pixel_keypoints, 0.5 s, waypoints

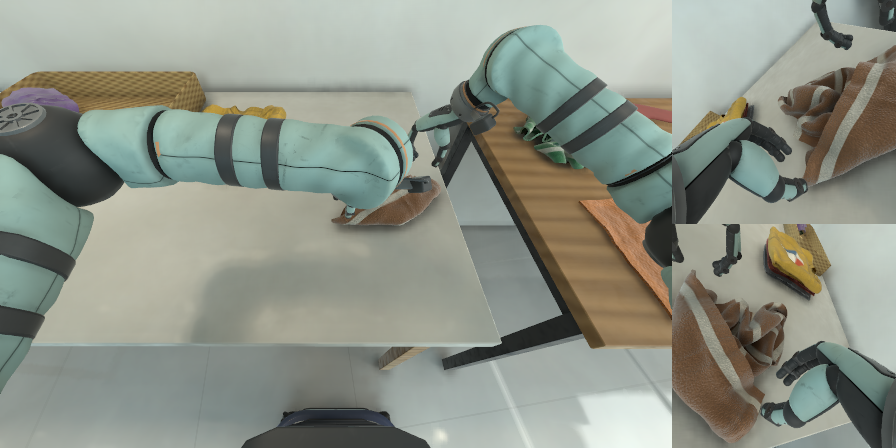R 182 -135 500, 11 66 75, -76 -42 49, 34, tips 12 16 104, 18 62 105, 3 63 105. L 15 -38 444, 0 58 81, 28 78 -56, 33, tips 13 -16 105, 18 -62 105, 4 -62 105. Base. Head 0 34. Camera 399, 0 -58 -81

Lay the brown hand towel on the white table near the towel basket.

R598311500601408497574395503t500500500i500500500m500500500 L512418594513501580505473569t500500500i500501500m500500500 B500500500 E500500
